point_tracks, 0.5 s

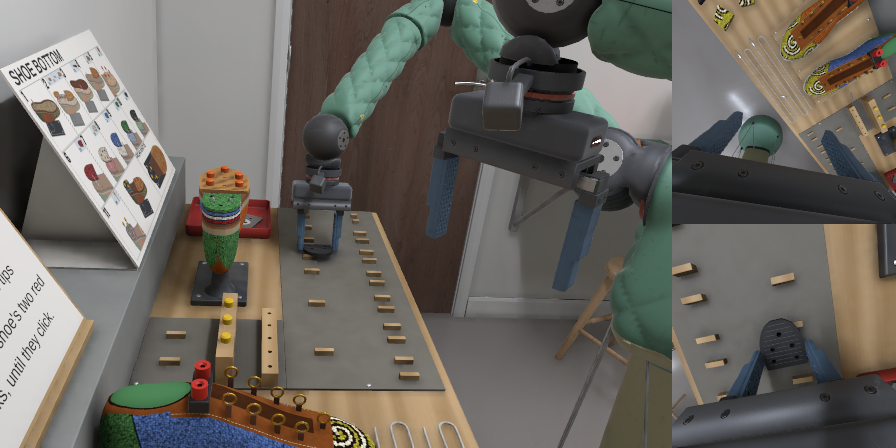R -36 39 1183, -8 97 23, -99 -4 -16, 57. L 137 19 511, -9 91 40, -73 -33 59, 110. Camera 524, 10 -91 -40
0: (321.2, 182.6, 1.155)
1: (336.2, 243.6, 1.189)
2: (297.2, 242.2, 1.177)
10: (527.4, 105.2, 0.463)
11: (432.8, 220.4, 0.549)
12: (570.5, 275.0, 0.472)

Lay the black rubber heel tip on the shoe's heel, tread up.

0: (321.7, 176.4, 1.150)
1: (335.9, 238.0, 1.183)
2: (298.5, 236.5, 1.171)
10: (527.3, 105.1, 0.463)
11: (432.8, 220.3, 0.550)
12: (570.3, 274.9, 0.472)
